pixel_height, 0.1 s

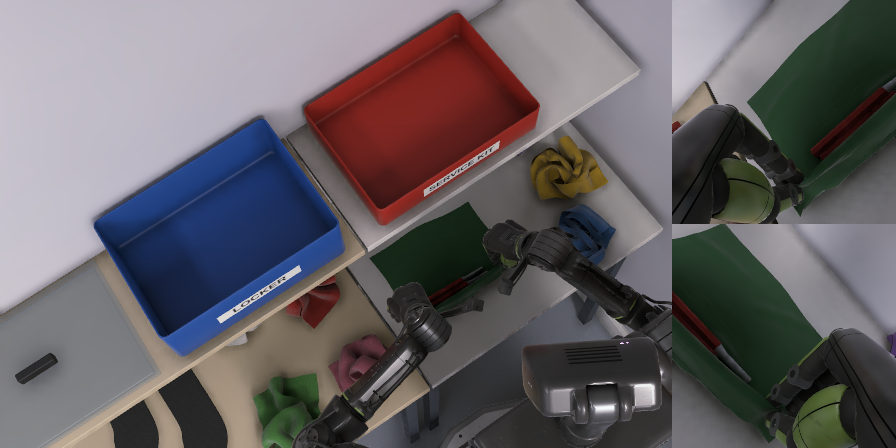R 159 1879 658, 5 100 -4, -71 6 70, 0, tips 15 36 123, 23 47 125, 3 45 124, -13 47 122, -27 49 110. L -13 1879 546, 2 100 -7, 37 -8 -93, 0, tips 15 -38 125, 22 -49 125, 8 -50 127, -12 -47 122, -28 -49 109. Base. Camera 1932, -9 92 37, 100 10 0

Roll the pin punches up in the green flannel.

R497256053498500498500t503523490i496486493m502494497r500500500l500500500 L415310053497500499500t504468485i497517492m498511494r500500500l500500500 B500500500
